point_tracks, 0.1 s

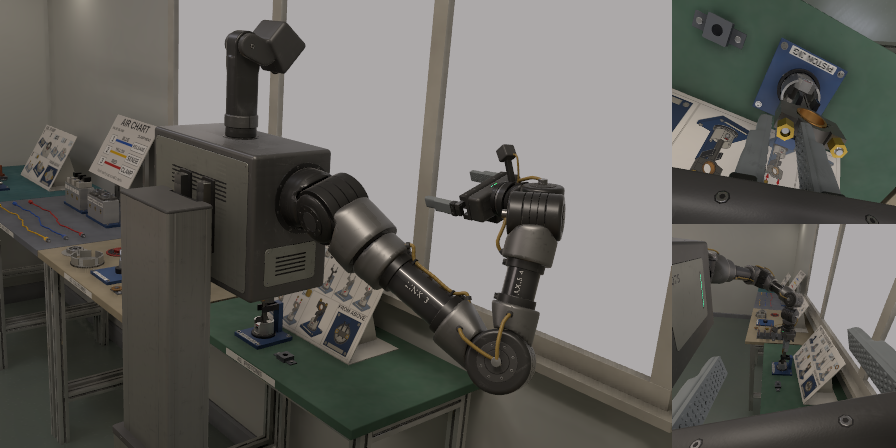R 224 -66 1436, -58 -18 80, 78 -43 46, 110. L -184 171 2159, -6 96 26, -79 -21 58, 23. Base. Camera 920, 6 -96 -26
0: (501.0, 197.8, 1.341)
1: (428.6, 202.1, 1.406)
2: (477.1, 174.3, 1.466)
10: (272.1, 242.8, 2.127)
11: (264.8, 281.2, 2.171)
12: (276.0, 285.1, 2.146)
base: (0.000, 0.000, 0.000)

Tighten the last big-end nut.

0: (500.8, 197.7, 1.341)
1: (428.4, 202.1, 1.406)
2: (476.9, 174.3, 1.467)
10: (272.1, 242.7, 2.127)
11: (264.2, 281.4, 2.169)
12: (276.6, 284.8, 2.148)
